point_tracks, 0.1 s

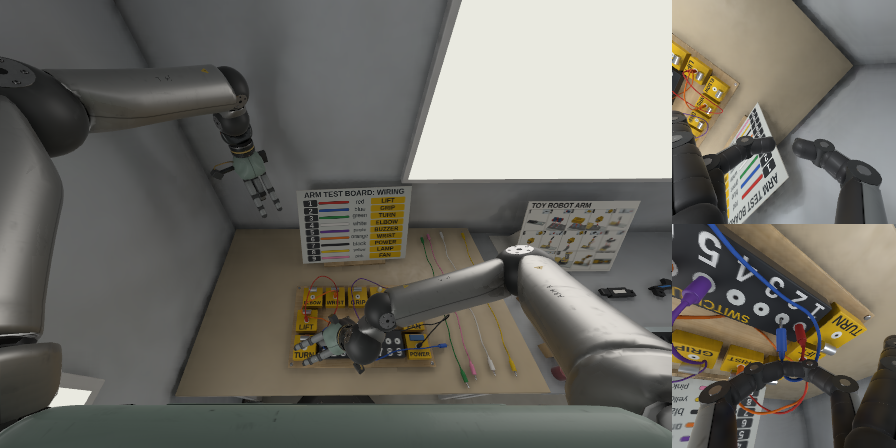R -17 319 672, -31 31 90, -79 44 -43, 0, tips 0 -9 130, 23 103 128, 0 4 132, -23 103 128. L -239 -92 693, 1 65 76, -57 -62 54, 16, tips 0 18 129, 23 -103 129, 0 -16 131, -23 -103 129. Base. Head 0 49. Camera 803, 0 -66 -75
0: (342.9, 334.7, 0.564)
1: (331.9, 327.3, 0.676)
2: (326.6, 331.6, 0.668)
3: (0.000, -0.009, 0.130)
4: (0.023, 0.103, 0.128)
5: (0.000, 0.004, 0.132)
6: (-0.023, 0.103, 0.128)
10: (246.0, 159.7, 0.603)
11: (255.7, 190.2, 0.703)
12: (260.2, 196.6, 0.684)
13: (0.000, 0.018, 0.129)
14: (0.023, -0.103, 0.129)
15: (0.000, -0.016, 0.131)
16: (-0.023, -0.103, 0.129)
base: (0.000, 0.000, 0.000)
head: (0.001, 0.851)

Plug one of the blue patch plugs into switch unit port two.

0: (341.6, 333.1, 0.572)
1: (331.0, 326.0, 0.684)
2: (325.6, 330.3, 0.675)
3: (0.000, 0.009, 0.117)
4: (0.023, 0.104, 0.128)
5: (0.000, -0.022, 0.109)
6: (-0.023, 0.104, 0.128)
10: (245.9, 159.7, 0.603)
11: (255.7, 190.2, 0.704)
12: (260.2, 196.6, 0.684)
head: (0.004, 0.851)
